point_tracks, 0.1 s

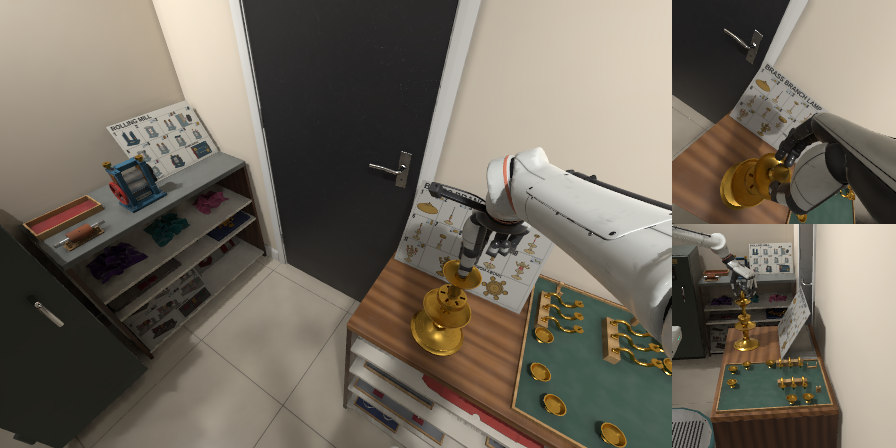R 297 87 661, -7 82 56, 53 -45 72, 36, tips 21 38 176, 34 95 178, 9 95 178, -14 57 93, -30 55 85. Base. Camera 1591, 0 -75 -66
0: (484.9, 217.2, 0.594)
1: (463.4, 268.2, 0.641)
2: (468.5, 254.8, 0.681)
3: (0.021, 0.038, 0.176)
4: (0.034, 0.095, 0.178)
5: (0.009, 0.095, 0.178)
6: (-0.014, 0.057, 0.093)
7: (-0.030, 0.055, 0.085)
base: (0.000, 0.000, 0.000)

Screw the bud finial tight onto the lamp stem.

0: (483.6, 216.7, 0.594)
1: (466.7, 269.0, 0.639)
2: (465.6, 253.7, 0.683)
4: (0.034, 0.094, 0.178)
5: (0.009, 0.096, 0.178)
7: (-0.029, 0.056, 0.085)
